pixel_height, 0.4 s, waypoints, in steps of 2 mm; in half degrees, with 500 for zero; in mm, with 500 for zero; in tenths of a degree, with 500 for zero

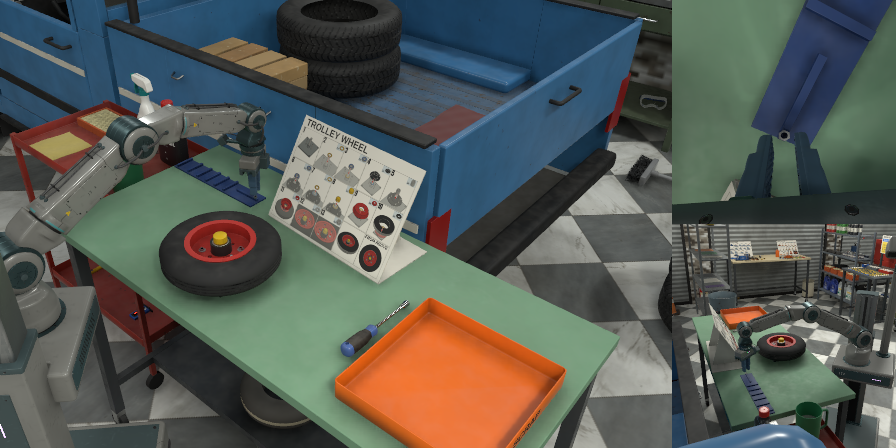R -221 1013 1639, 0 100 0, 19 0 98, 18. Base. Camera 1939, 1 57 82, 100 -1 0

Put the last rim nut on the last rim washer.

R254193454500500500500 B500500500
